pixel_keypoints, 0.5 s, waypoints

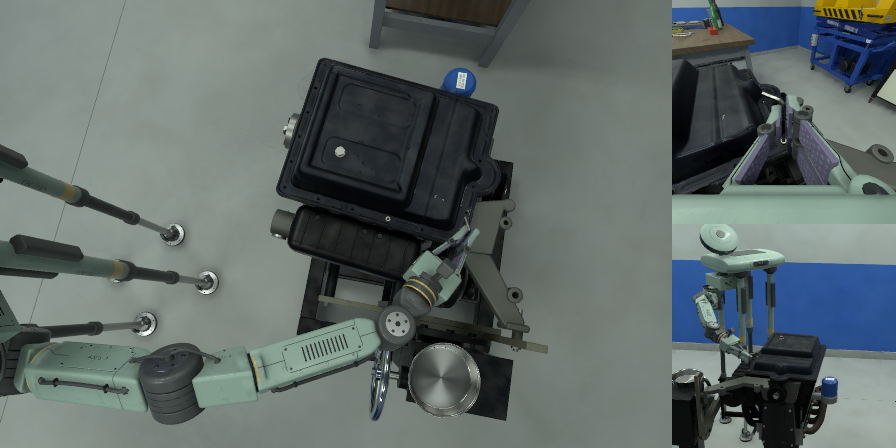R 254 24 881, 64 -64 43, 74 66 -12, 4. Camera 1885, 0 -17 -99

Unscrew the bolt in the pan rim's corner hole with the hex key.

R575532503626506492629519492
